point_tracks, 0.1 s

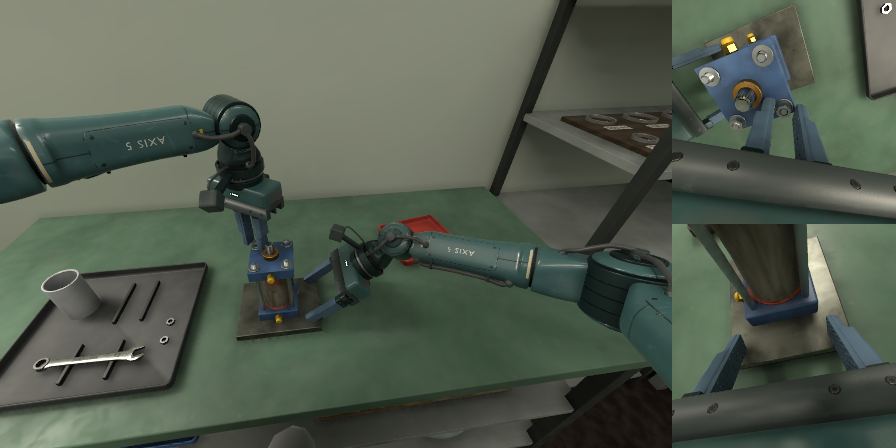R -49 146 586, -78 55 30, -12 -60 79, 85. L -145 28 517, -1 80 60, -90 -27 34, 21. Base. Camera 501, 0 -80 -61
0: (358.6, 265.1, 0.550)
1: (312.7, 317.3, 0.544)
2: (309.7, 275.7, 0.627)
10: (242.3, 178.8, 0.445)
11: (245.3, 235.4, 0.524)
12: (263.6, 241.8, 0.510)
base: (0.000, 0.000, 0.000)

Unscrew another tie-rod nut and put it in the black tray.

0: (358.5, 269.6, 0.556)
1: (314.3, 322.2, 0.551)
2: (311.0, 280.8, 0.635)
10: (242.6, 178.6, 0.447)
11: (244.9, 235.7, 0.524)
12: (264.2, 241.0, 0.513)
